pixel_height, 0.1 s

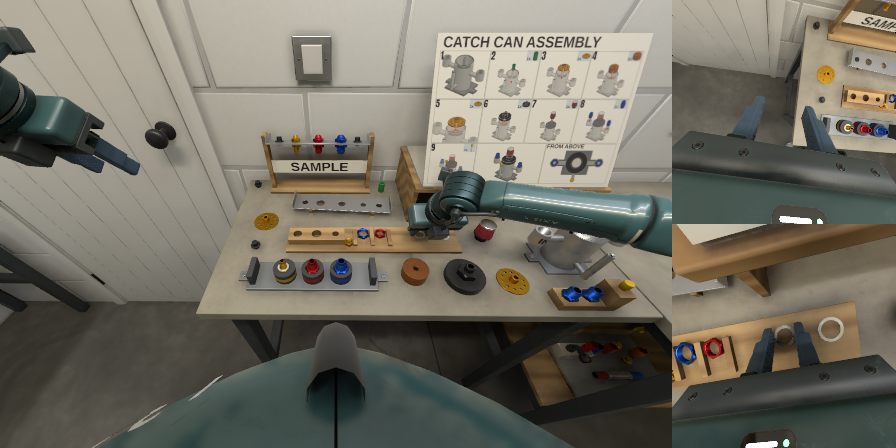R 209 449 414, -1 90 43, 100 0 2, 27. L -347 210 332, 4 87 49, 100 1 -10, 50. Base. Head 0 46. Camera 472, 0 72 70, 100 0 0

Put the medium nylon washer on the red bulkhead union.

R420229026500500500494 L111164263 B500500500 E499500
